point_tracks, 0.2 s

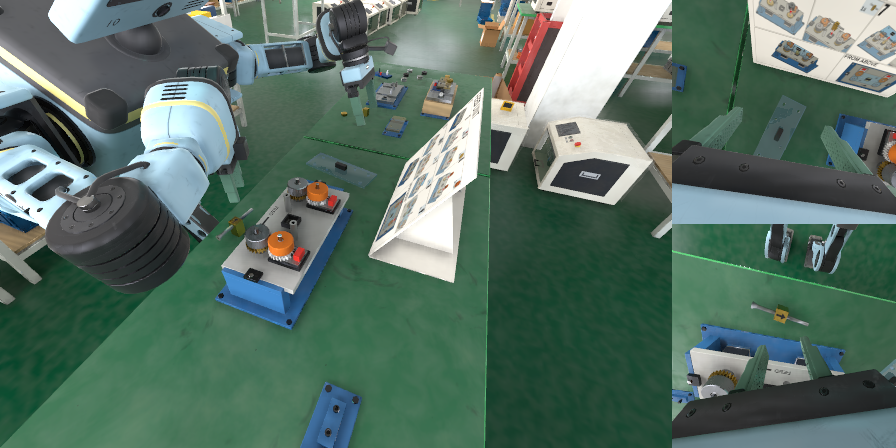R -217 -76 651, 3 74 68, -6 -67 74, 45. L 83 -301 803, 27 77 58, -35 64 -68, 110. Base. Camera 533, 2 -72 -69
0: (219.0, 136.6, 0.570)
1: (232.3, 197.3, 0.627)
2: (237.8, 179.6, 0.675)
10: (355.9, 62.2, 0.733)
11: (358.8, 120.5, 0.759)
12: (372.5, 101.7, 0.847)
base: (0.000, 0.000, 0.000)

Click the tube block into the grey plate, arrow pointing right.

0: (216.9, 143.0, 0.576)
1: (235.7, 201.2, 0.637)
2: (229.0, 185.0, 0.680)
10: (355.9, 62.0, 0.733)
11: (358.9, 120.3, 0.758)
12: (372.5, 101.5, 0.847)
